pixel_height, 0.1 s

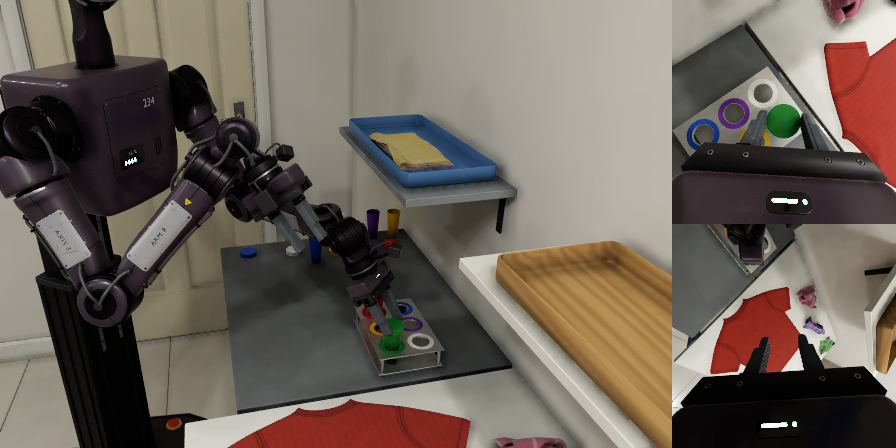R -50 430 871, 55 81 -21, 76 -59 -28, 40. L 114 689 994, 46 85 -24, -46 0 -89, 48. Base. Camera 797, 0 42 91, 100 1 0

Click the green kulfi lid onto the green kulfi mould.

R307238367 L391323103500500500494 B500500500
